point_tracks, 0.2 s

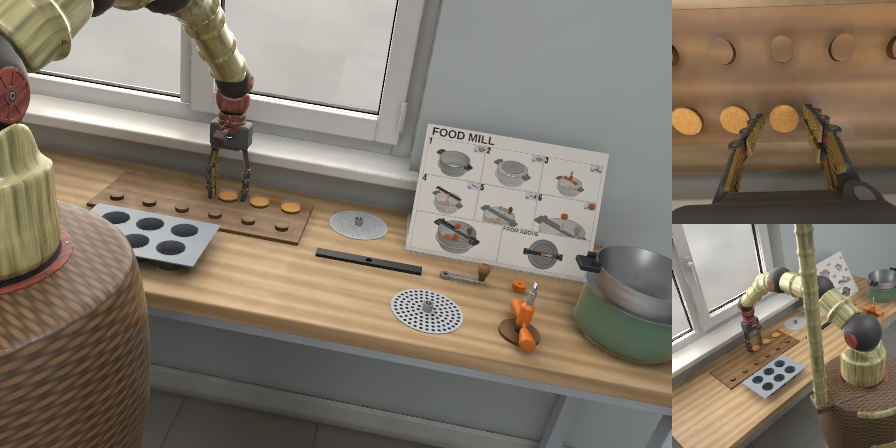R -267 -82 1445, -13 88 46, -98 -18 5, 63. Base. Camera 668, 13 -88 -47
0: (229.8, 144.4, 1.390)
1: (243.7, 192.8, 1.443)
2: (211.1, 186.9, 1.447)
base: (0.000, 0.000, 0.000)

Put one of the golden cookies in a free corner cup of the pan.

0: (229.8, 144.4, 1.390)
1: (240.3, 192.2, 1.444)
2: (214.4, 187.6, 1.447)
